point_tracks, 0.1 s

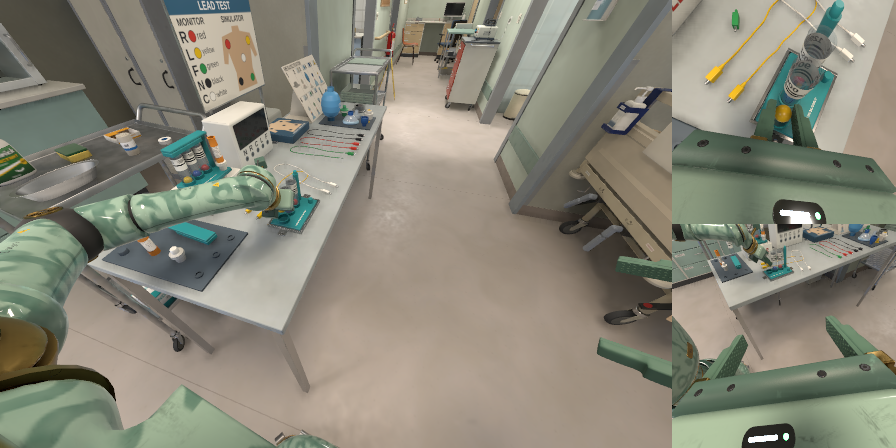R 318 89 246, -61 -14 78, 66 -63 40, 110. L -161 -52 659, 2 9 100, 100 3 -2, 23. Base. Camera 493, 0 -71 -70
0: (909.3, 379.1, 0.152)
1: (614.5, 355.4, 0.220)
2: (632.0, 262.7, 0.272)
10: (267.1, 196.9, 0.539)
11: (287.3, 205.7, 0.658)
12: (273.0, 205.2, 0.659)
base: (0.000, 0.000, 0.000)

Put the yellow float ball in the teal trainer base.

0: (909.3, 379.3, 0.152)
1: (614.5, 355.5, 0.220)
2: (632.0, 262.7, 0.272)
10: (267.2, 198.1, 0.541)
11: (286.7, 206.6, 0.660)
12: (273.7, 206.2, 0.661)
